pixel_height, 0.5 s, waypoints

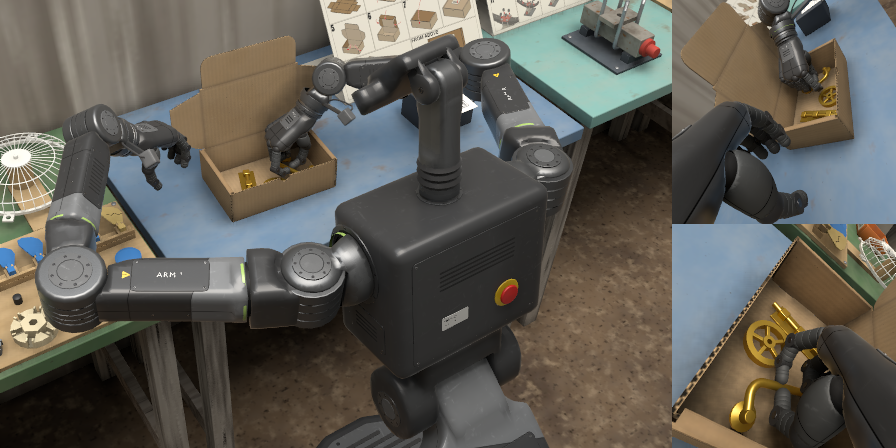R -61 1199 1397, 0 100 0, -87 0 -48, 0, tips 18 37 107, 25 53 108, 6 45 63, -10 43 56, -22 42 51. L -268 1057 1219, 10 98 15, -58 18 -80, 50, tips 15 -14 124, 21 -79 125, 4 -80 126, -12 -79 122, -27 -82 109. Base. Camera 1211, 2 69 72, 100 -3 0

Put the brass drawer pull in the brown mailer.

R287173003500500500500t502504498i497494496m500500500r500500500l501500500 L169171153500500500501t500500500i500500501m500500500r500500500l500500500 B500500500
